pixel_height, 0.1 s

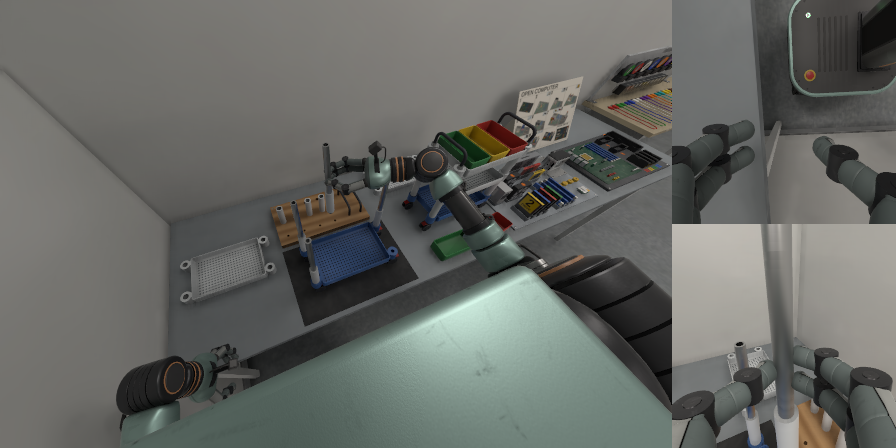R -12 401 423, -97 22 6, 5 -5 100, 8, tips 0 -13 145, 12 13 147, -12 12 147. L -272 691 17, 13 99 9, 28 5 -96, 46, tips 0 32 146, 12 -31 147, -12 -31 147. Base. Head -22 55. Camera 755, 0 82 57, 100 0 0

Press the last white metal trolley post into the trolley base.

R348189339498491501492t500535477i500470484m500471484 L229371063500500500499t500500500i500499500m500500500 B500500500 E500500
